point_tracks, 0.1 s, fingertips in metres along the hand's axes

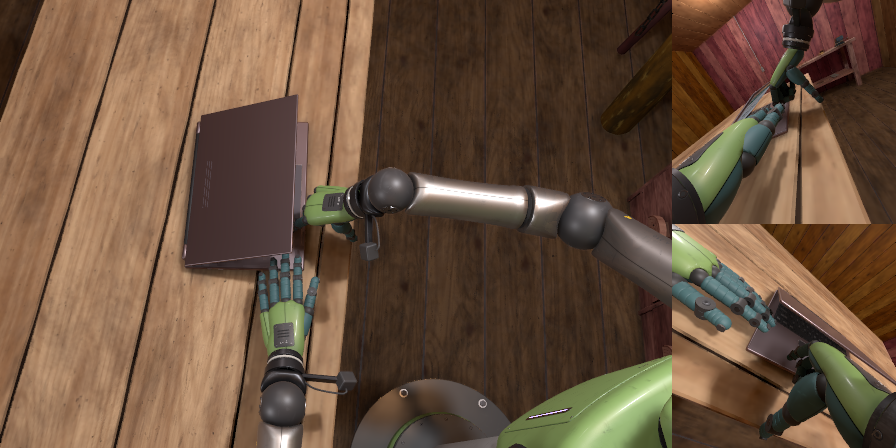R -25 16 1134, -4 38 93, -99 -16 2, 72, tips 15 -12 123, 15 106 124, 6 44 74, -10 40 66, -21 39 60. L -64 158 1097, 10 -9 99, 15 99 7, 29, tips 56 -104 75, 27 -144 97, 5 -153 102, -18 -145 98, -40 -123 85. Camera 1917, 5 -38 -92
0: (323.3, 206.2, 1.023)
1: (345.5, 235.3, 1.133)
2: (298.1, 227.5, 1.135)
3 thumb: (0.015, -0.012, 0.123)
4 index: (0.015, 0.106, 0.124)
5 middle: (0.006, 0.044, 0.074)
6 ring: (-0.010, 0.040, 0.066)
7 little: (-0.021, 0.039, 0.060)
10: (289.1, 325.3, 0.978)
11: (302.3, 321.4, 1.099)
12: (298.2, 295.4, 1.095)
13 thumb: (0.056, -0.104, 0.075)
14 index: (0.027, -0.144, 0.097)
15 middle: (0.005, -0.153, 0.102)
16 ring: (-0.018, -0.145, 0.098)
17 little: (-0.040, -0.123, 0.085)

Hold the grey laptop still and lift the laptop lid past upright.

0: (323.2, 209.2, 1.035)
1: (345.3, 237.7, 1.146)
2: (298.4, 229.9, 1.148)
4 index: (0.015, 0.105, 0.124)
7 little: (-0.021, 0.039, 0.059)
10: (290.3, 316.6, 0.984)
11: (304.3, 308.6, 1.105)
12: (299.0, 283.4, 1.098)
14 index: (0.027, -0.144, 0.096)
15 middle: (0.005, -0.152, 0.103)
16 ring: (-0.017, -0.144, 0.098)
17 little: (-0.040, -0.124, 0.084)
